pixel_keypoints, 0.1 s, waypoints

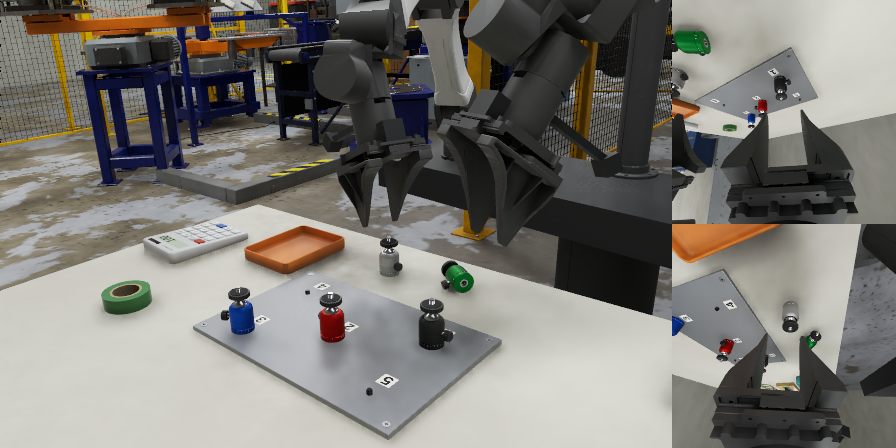R 59 -11 806, 20 98 -3, 91 -18 37, 44. L 166 5 618, -50 87 5, 38 27 -88, 44. Camera 354, -5 -94 -34

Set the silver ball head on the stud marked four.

R531374489534508490571494499 L734346432695523452658493457
